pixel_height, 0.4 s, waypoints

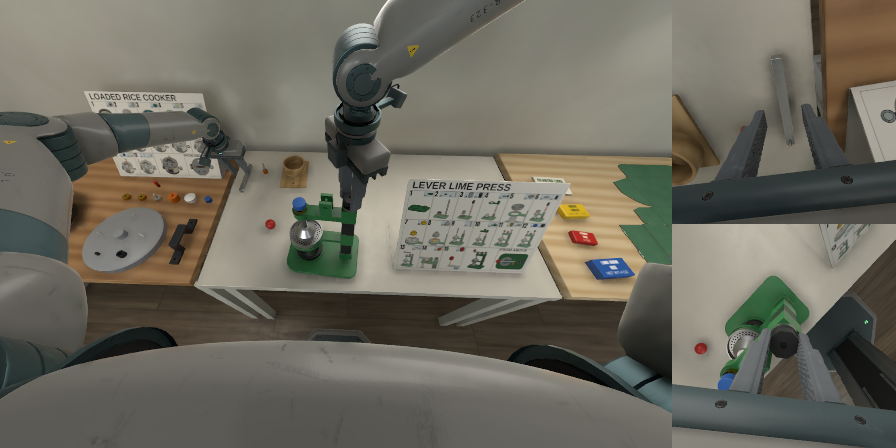R 33 391 312, 0 100 0, 50 0 -87, 32. L -377 642 650, 2 97 26, -100 0 6, 45. Base. Camera 702, 0 85 53, 100 0 0

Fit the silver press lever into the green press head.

R350198311500500500511 L240170061 B500500500
